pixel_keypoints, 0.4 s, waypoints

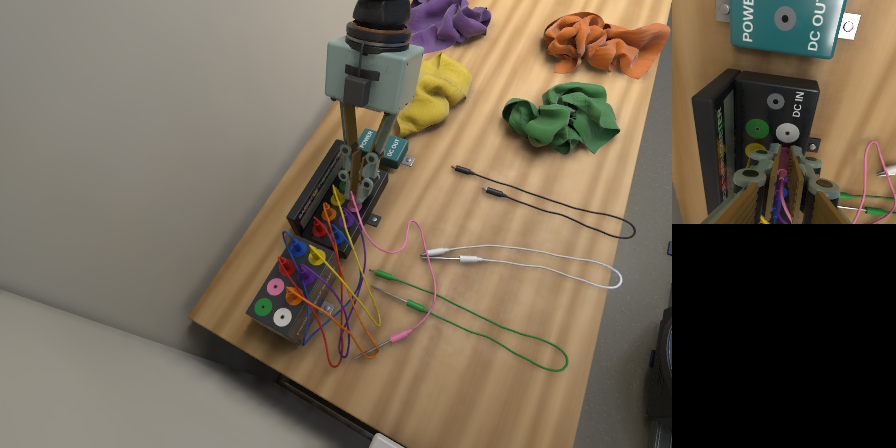R 39 -67 662, -8 78 63, 87 36 -33, 10. Base. Camera 615, -14 -48 -87

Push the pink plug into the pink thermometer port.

R529360517516447514526453520 B500500500
